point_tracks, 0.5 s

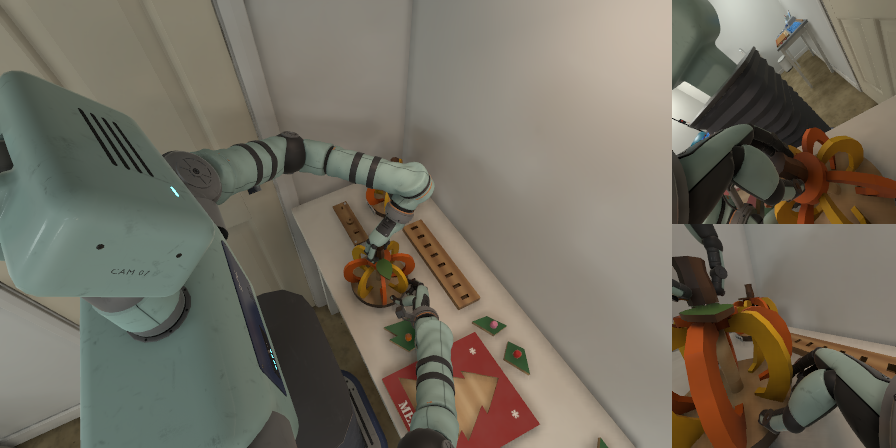R 171 177 979, -55 -2 84, 64 -66 40, 27, tips 14 12 104, 13 66 105, 6 37 62. L 107 68 905, 10 59 80, 70 -61 36, 26, tips 13 -20 104, 20 -58 105, 5 -59 105. Base. Camera 936, -10 -59 -80
0: (433.7, 298.0, 0.878)
1: (394.1, 295.8, 0.969)
2: (404.1, 283.0, 0.988)
3: (0.014, 0.012, 0.104)
4: (0.013, 0.066, 0.105)
5: (0.006, 0.037, 0.062)
10: (378.3, 221.8, 0.809)
11: (384.4, 244.7, 0.913)
12: (372.1, 256.5, 0.896)
13: (0.013, -0.020, 0.104)
14: (0.020, -0.058, 0.105)
15: (0.005, -0.059, 0.105)
base: (0.000, 0.000, 0.000)

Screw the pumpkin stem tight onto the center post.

0: (433.1, 298.9, 0.882)
1: (393.7, 297.2, 0.973)
2: (403.9, 284.1, 0.992)
3: (0.005, 0.012, 0.103)
4: (0.010, 0.069, 0.105)
5: (0.006, 0.037, 0.061)
10: (377.8, 221.5, 0.810)
11: (373.3, 242.2, 0.922)
12: (382.4, 258.6, 0.891)
13: (0.013, -0.016, 0.104)
14: (0.020, -0.062, 0.105)
15: (0.005, -0.062, 0.105)
